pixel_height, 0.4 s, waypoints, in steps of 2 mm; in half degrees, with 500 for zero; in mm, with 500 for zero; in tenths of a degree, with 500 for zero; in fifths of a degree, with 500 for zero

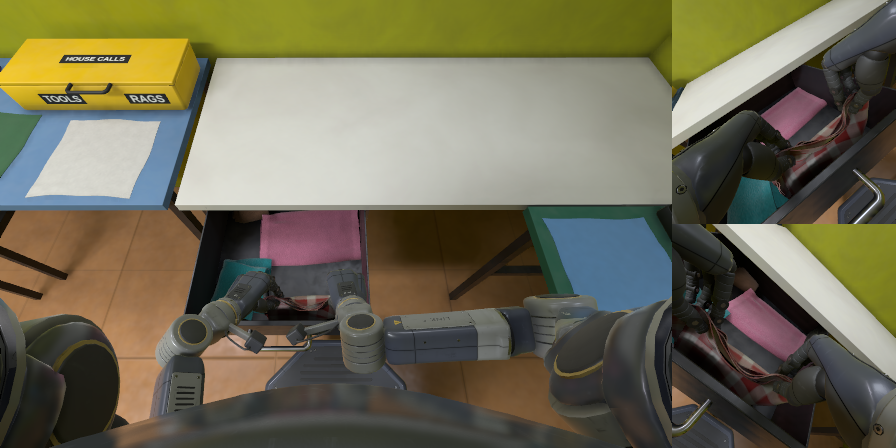R 1 690 180, -4 100 5, -14 -6 99, 1, tips 15 37 125, 21 53 126, 5 53 126, -13 48 122, -28 49 109. L -136 690 175, 29 96 5, -25 12 -96, 0, tips 17 -39 124, 22 -54 127, 3 -54 126, -11 -47 119, -27 -49 110. Base. Head 0 62. Camera 1445, 0 88 47, 100 0 0

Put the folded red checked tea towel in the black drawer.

R335275333477500497499t504538480i497476489m500488494r500500500l500500500 L283276332478506507500t502465481i496524489m501510495r500500500 B500500500 E500500
